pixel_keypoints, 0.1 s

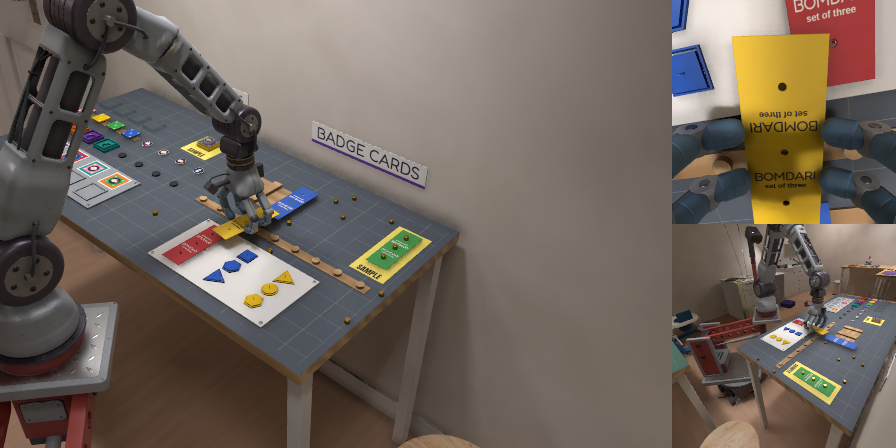R -202 -3 1407, 0 83 57, -67 -42 61, 47, tips 19 -32 133, 18 31 131, -18 31 131, -18 -30 131. Base. Camera 1657, 5 -81 -58

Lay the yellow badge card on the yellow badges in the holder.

R413449466424526472409511465t500501500i500497499m500496499r500505498 B500500500
